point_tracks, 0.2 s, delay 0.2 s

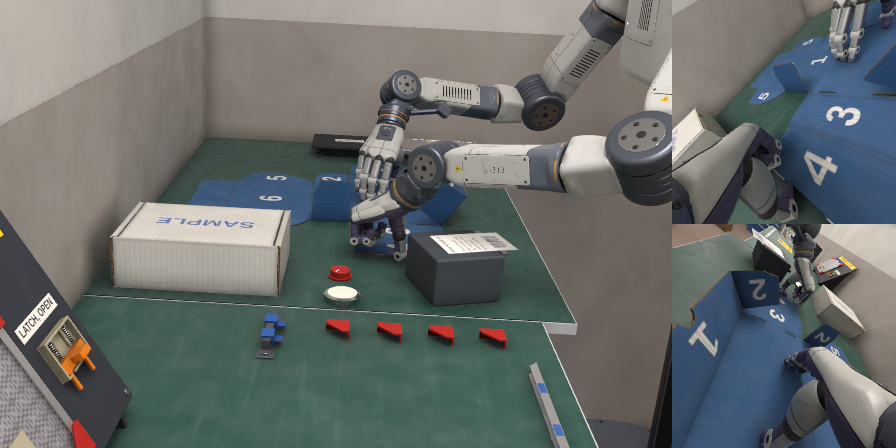R 100 -63 1722, -7 95 31, -33 27 -91, 96, tips 15 -9 122, 21 106 124, 4 104 126, -12 107 121, -28 103 103. L 67 53 1443, -4 91 42, 84 26 -48, 10, tips 13 -18 107, 20 -42 63, 6 -44 74, -10 -40 66, -21 -39 60. Camera 520, 5 -94 -33
0: (389.5, 134.6, 1.685)
1: (391.6, 185.8, 1.775)
2: (376.0, 199.3, 1.670)
3: (0.015, -0.009, 0.122)
4: (0.021, 0.106, 0.124)
5: (0.004, 0.104, 0.126)
6: (-0.012, 0.107, 0.121)
7: (-0.028, 0.103, 0.103)
10: (379.1, 189.0, 1.393)
11: (382.0, 256.4, 1.436)
12: (367.1, 251.5, 1.450)
13: (0.013, -0.018, 0.107)
14: (0.020, -0.042, 0.063)
15: (0.006, -0.044, 0.074)
16: (-0.010, -0.040, 0.066)
17: (-0.021, -0.039, 0.060)

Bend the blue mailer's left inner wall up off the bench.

0: (389.0, 140.6, 1.690)
1: (392.4, 190.1, 1.781)
2: (377.4, 205.6, 1.680)
3: (0.014, -0.008, 0.122)
5: (0.005, 0.096, 0.128)
6: (-0.012, 0.106, 0.122)
7: (-0.028, 0.104, 0.102)
10: (379.4, 188.7, 1.368)
11: (381.3, 247.8, 1.439)
12: (366.8, 241.1, 1.451)
13: (0.016, -0.019, 0.106)
14: (0.020, -0.042, 0.064)
16: (-0.010, -0.040, 0.067)
